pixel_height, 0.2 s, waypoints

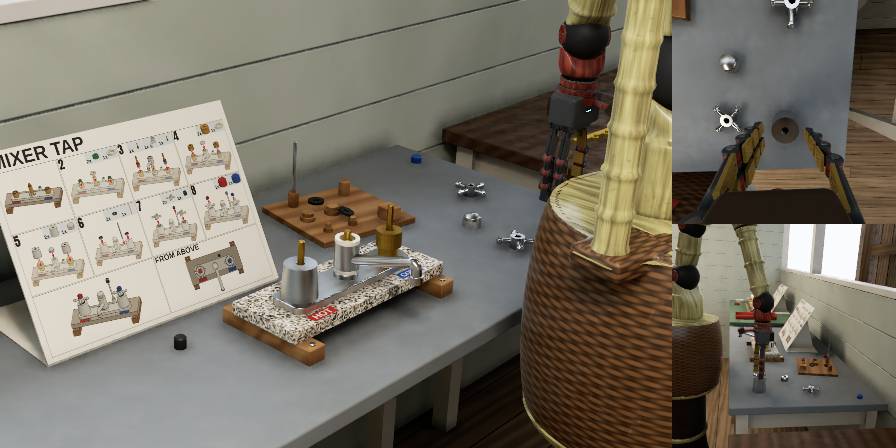R 439 724 1859, 0 100 -1, 67 1 74, 64. Base. Camera 810, 2 40 92, 100 -4 0

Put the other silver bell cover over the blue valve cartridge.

R563190079 B500500500
